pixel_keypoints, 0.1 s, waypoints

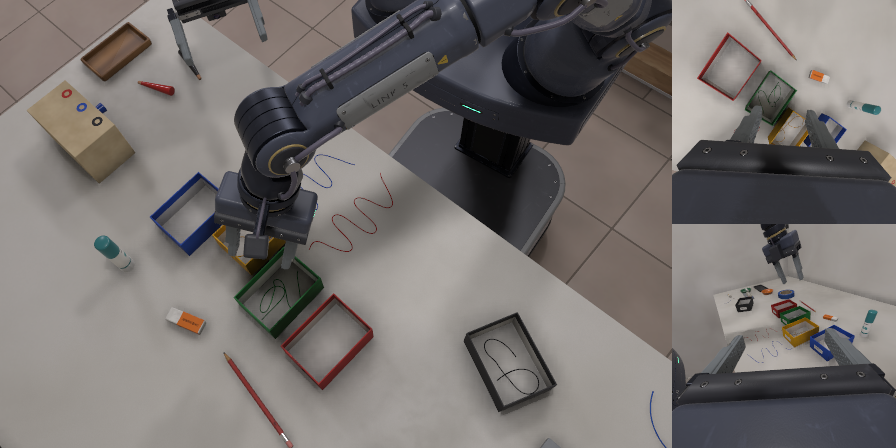R -173 -280 924, 32 92 -24, -95 32 -3, 110. L -98 36 773, -17 57 80, -97 -24 -3, 60. Camera 886, -10 -43 -90

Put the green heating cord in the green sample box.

done
